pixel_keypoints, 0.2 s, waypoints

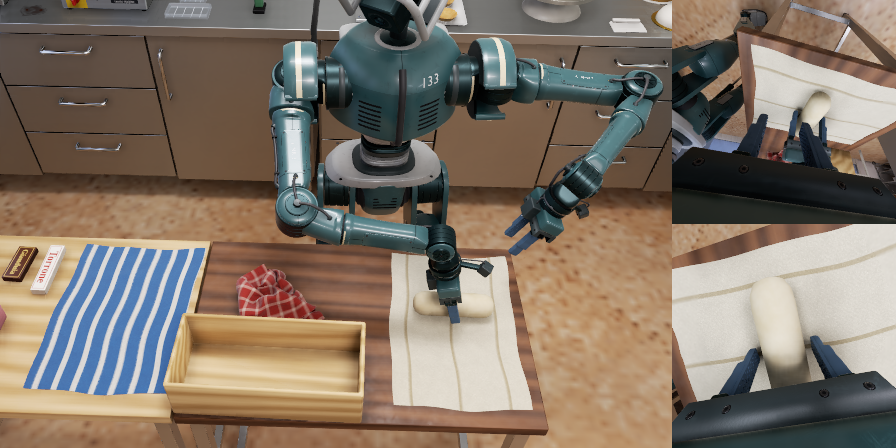R 267 181 1421, 25 68 68, -6 72 -70, 71. L 393 37 1389, -48 60 64, -3 72 -70, 45. Base. Camera 1171, 1 -70 -72

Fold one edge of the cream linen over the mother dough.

R608552484613579487616631482 L713474501 B500500500
